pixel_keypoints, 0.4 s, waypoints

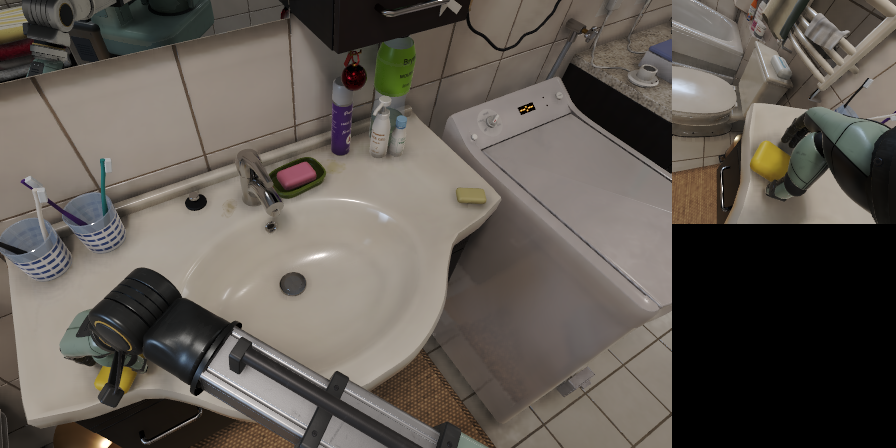R -329 205 618, -1 58 81, -98 -17 10, 64, tips 15 7 124, 21 86 125, 4 86 125, -12 86 122. Camera 1543, 3 -63 -78

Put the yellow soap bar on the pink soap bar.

R246667525311718521257701521t500500500i500501500m500500500r500499500
